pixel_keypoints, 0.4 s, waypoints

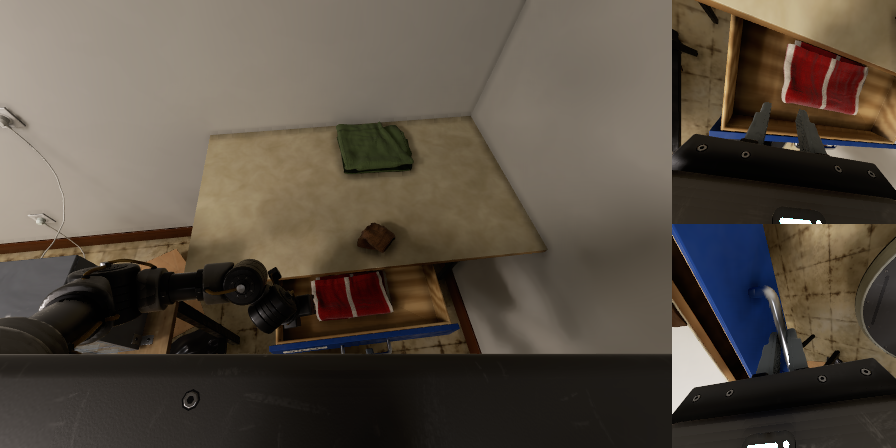R 101 388 816, -8 -21 97, 8 97 22, 12. L -92 229 758, 17 28 95, 97 -20 -12, 36. Base. Head 0 58. Camera 1626, 0 -53 -85

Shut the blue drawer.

R531647612524611598524620595 L451623502477620501455626502 B500500500 E500500
